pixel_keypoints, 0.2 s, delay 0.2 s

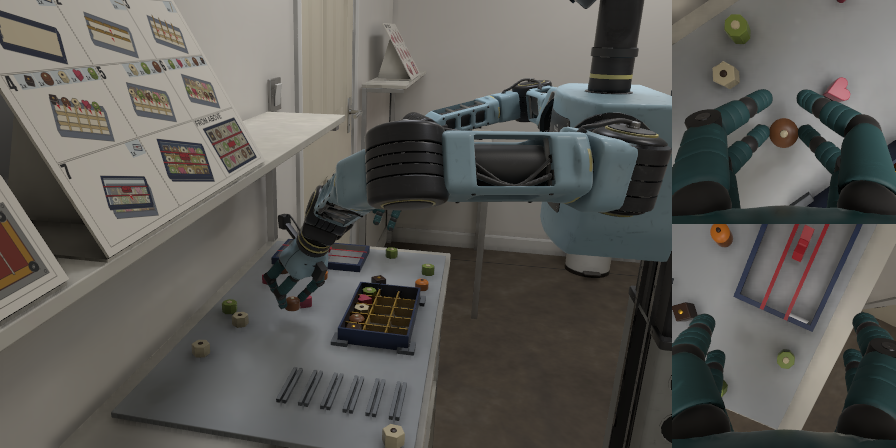R 97 -24 1392, -42 88 21, -20 -31 93, 112, tips 19 -66 131, 19 66 131, -19 66 131, -19 -66 131. L -90 126 1094, -36 67 65, 75 -20 63, 19, tips 19 18 131, 19 -17 131, -19 -21 132, -19 21 132. Base. Camera 1364, 1 -95 -32

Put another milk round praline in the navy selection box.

R562416500t500500500i500500500m500500500r500500500 L528531504521587509500593515t500501500i500498500m500504499r500497499 B500500500
